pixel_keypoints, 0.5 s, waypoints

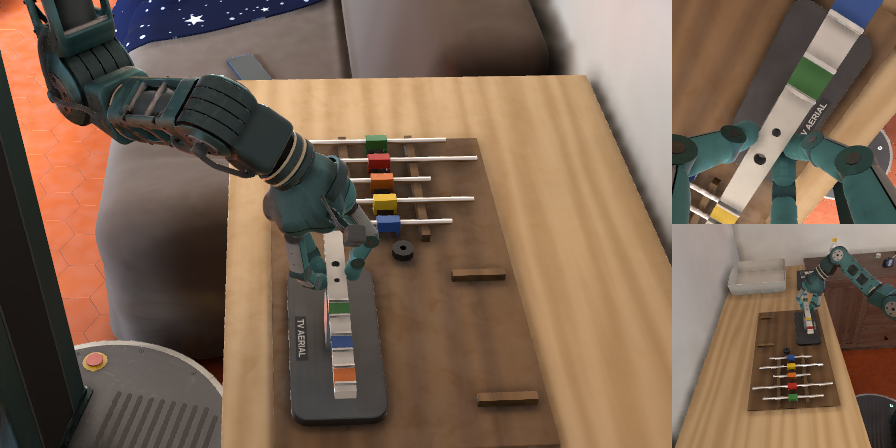R -14 55 1096, 14 74 66, -99 14 5, 15, tips 0 -30 153, 7 4 152, -7 4 153. Camera 916, 2 -73 -68

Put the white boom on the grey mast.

R471466507495580508478584507t500510496i493496496m509495495
